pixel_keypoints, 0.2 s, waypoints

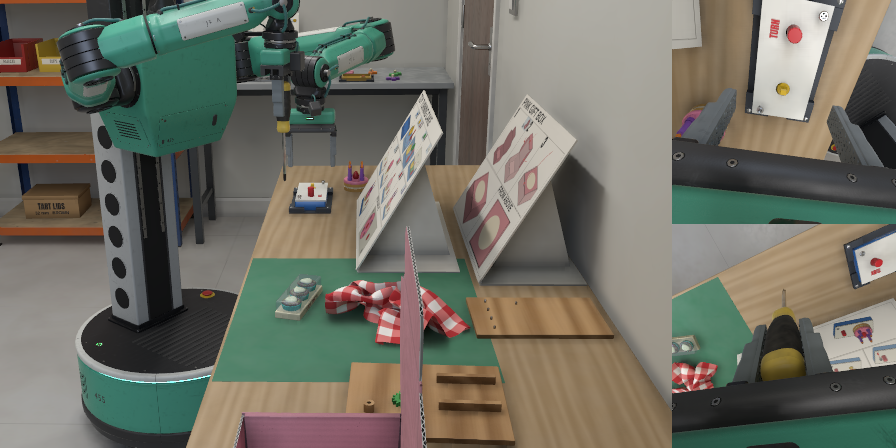R -108 -231 1594, 1 94 33, 25 -32 91, 29. L -57 -147 1867, 1 94 34, -100 0 3, 88. Base. Camera 582, -1 -94 -34

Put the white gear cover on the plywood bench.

R444235501445327509447324493 L474330501
